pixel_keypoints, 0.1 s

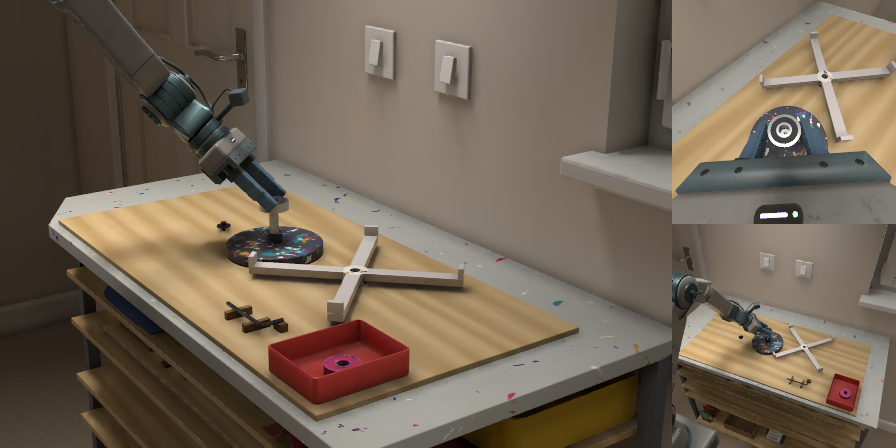R -100 -42 1654, 72 69 10, -19 33 -93, 46. Camera 599, -1 -95 -33

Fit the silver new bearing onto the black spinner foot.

R381384501440455498432471504
